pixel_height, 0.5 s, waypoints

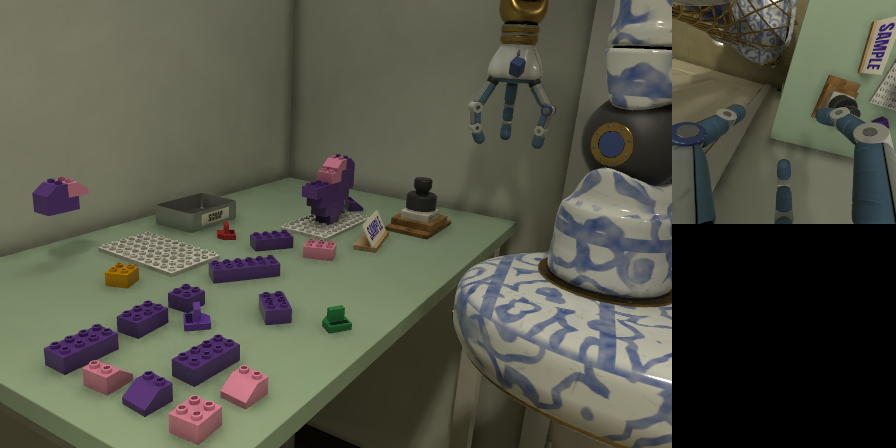R 298 135 996, 1 100 0, -71 1 71, 87, tips 0 -56 147, 42 24 147, -42 24 147. Base. Camera 323, 2 30 95, 100 -5 0

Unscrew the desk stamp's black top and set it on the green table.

R474136179501632500485t500511500i495497500m505497500 B500500500
